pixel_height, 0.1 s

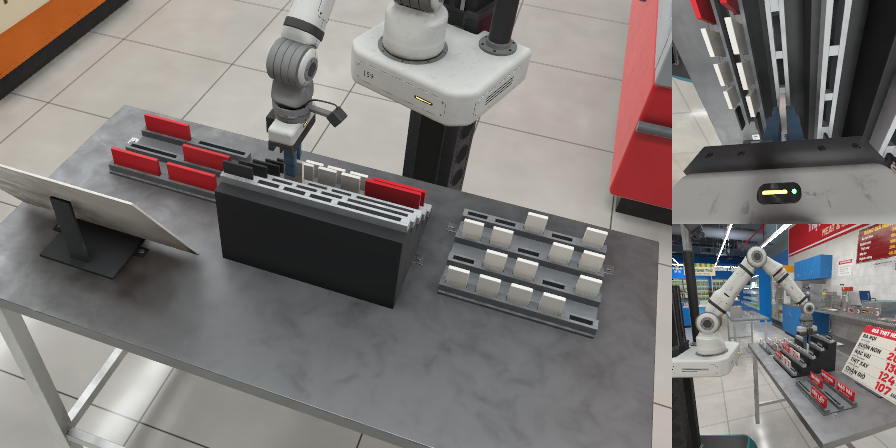R -56 825 992, -1 100 0, -34 0 -94, 7. Base. Camera 957, 2 70 71, 100 -3 0

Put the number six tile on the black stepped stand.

R292170122500500500493 B500500500
